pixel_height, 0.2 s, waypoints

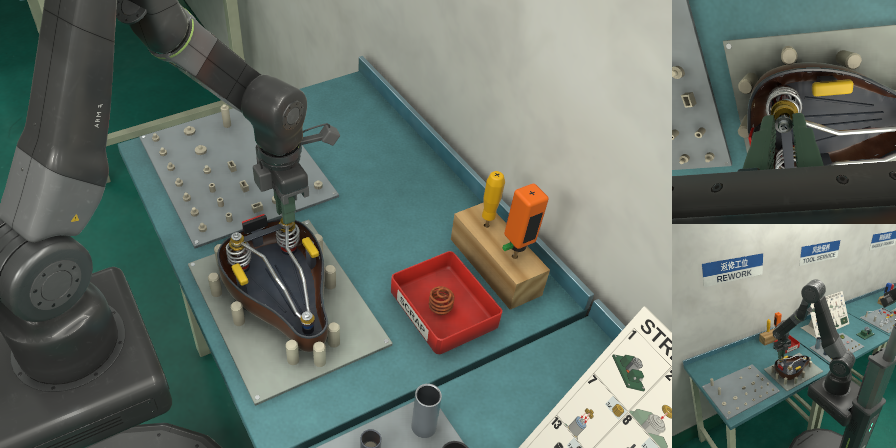R -100 876 885, 0 100 0, 45 0 -89, 16. Base. Camera 1002, -1 72 70, 100 1 0

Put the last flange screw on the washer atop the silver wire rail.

R285214119500500500494 B500500500
